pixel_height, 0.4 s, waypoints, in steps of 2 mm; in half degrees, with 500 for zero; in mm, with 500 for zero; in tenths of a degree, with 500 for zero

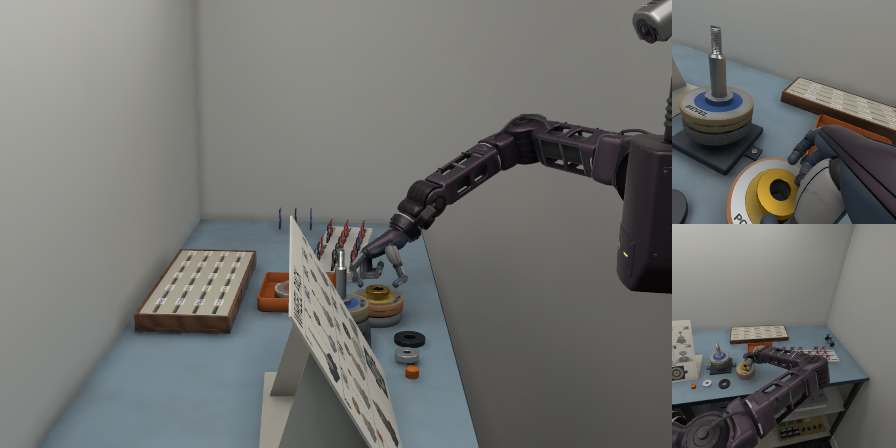R 88 528 1493, 1 88 -47, -100 1 -1, 35, tips 13 6 94, 13 72 94, 5 36 62, -8 34 55, -18 33 50. Base. Camera 1492, 0 26 96, 100 -2 0

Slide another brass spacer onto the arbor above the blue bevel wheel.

R377293476500500500493t500505497i500495497m500500499r500500499l500500500 B500500500
